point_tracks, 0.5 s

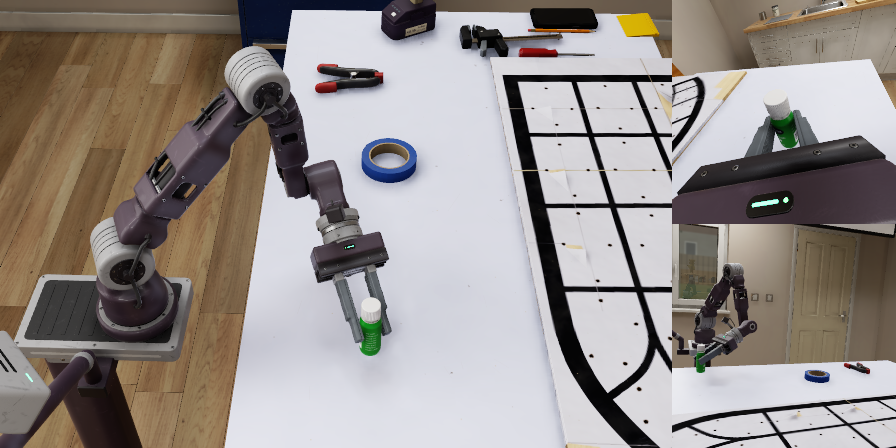R 54 162 1227, 28 92 -27, -95 23 -22, 32. Camera 1073, -1 -71 -70
0: (347.9, 256.1, 1.260)
1: (386.6, 325.0, 1.233)
2: (354.3, 333.8, 1.222)

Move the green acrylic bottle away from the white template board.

0: (341.9, 276.9, 1.256)
1: (376.4, 347.9, 1.228)
2: (348.5, 355.0, 1.219)
